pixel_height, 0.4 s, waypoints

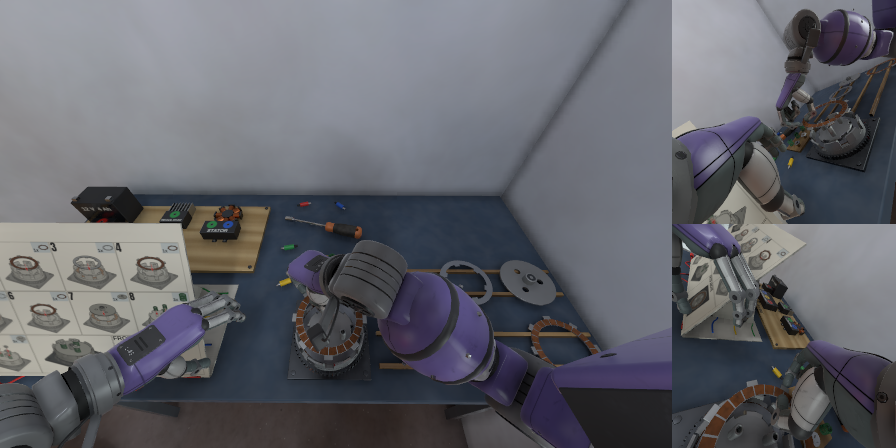R -50 444 220, -3 100 4, -70 -6 71, 7, tips 18 31 107, 19 60 108, 6 45 62, -10 43 56. L -188 423 135, 23 92 32, -54 39 -74, 70, tips 15 -4 125, 21 -89 125, 4 -89 125, -12 -90 122. Base. Camera 539, 0 74 68, 100 0 0

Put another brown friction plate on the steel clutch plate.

R309296091500500500493t500506496i501492496m500500500r500500500 L219338116500500500501t500499500i500500500m500499500r500500500 B500500500
